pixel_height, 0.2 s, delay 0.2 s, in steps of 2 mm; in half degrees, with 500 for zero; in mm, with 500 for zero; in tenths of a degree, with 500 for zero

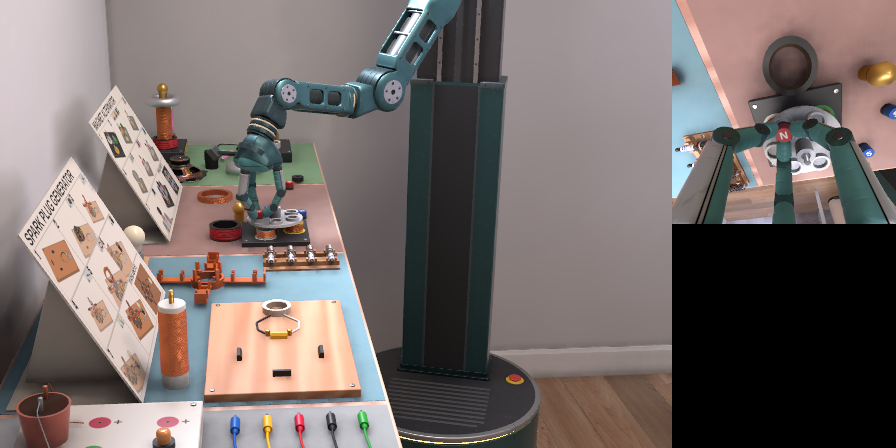R -155 606 1910, 0 100 0, 59 0 81, 15, tips 0 -16 152, 14 8 151, -12 7 151. Base. Camera 1470, 0 31 95, 100 -1 0

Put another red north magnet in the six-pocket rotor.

R258210431500500500485t500512494i484492491m511493494 B500500500
